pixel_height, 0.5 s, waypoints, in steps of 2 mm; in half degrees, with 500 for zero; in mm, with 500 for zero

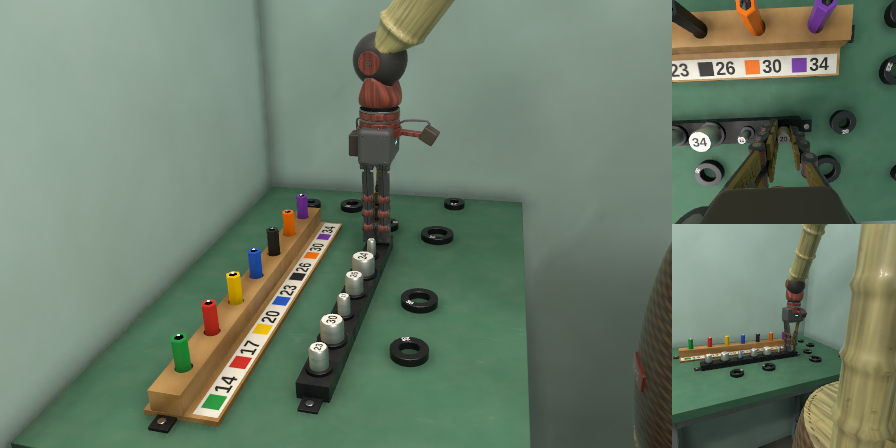R 59 420 943, -1 100 0, 25 0 97, 19. Camera 1268, -1 40 92, 100 3 0

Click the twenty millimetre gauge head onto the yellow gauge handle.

R375213438500500500490
